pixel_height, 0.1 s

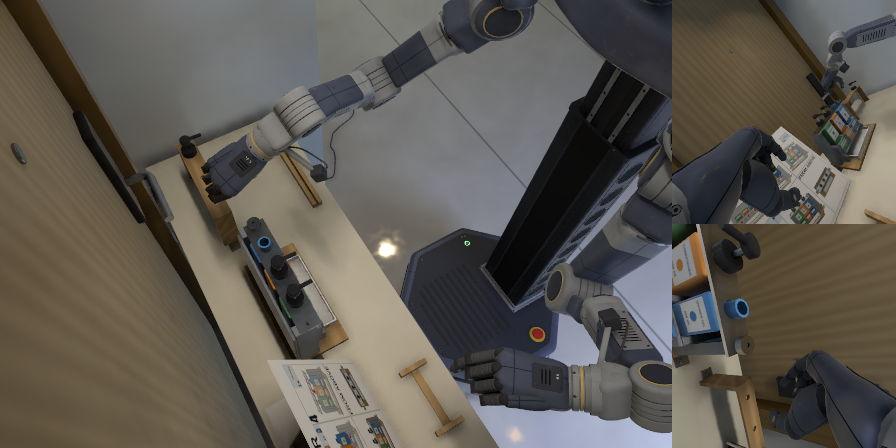R -225 848 571, -48 80 36, -60 0 -80, 21, tips 15 22 124, 15 72 125, 6 43 75, -10 41 66, -22 39 60. L 195 806 202, -57 82 11, 80 58 -16, 26, tips 15 -18 125, 15 -76 125, 6 -43 74, -10 -40 66, -21 -39 60. Base. Camera 1058, -1 87 50, 100 1 0

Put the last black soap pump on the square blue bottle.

R210168205500484500501t500500500i500500500m500500500r500500499l501501500 L471373252500500500501t500500500i500500499m499500500r500500500l500501500 B500500500
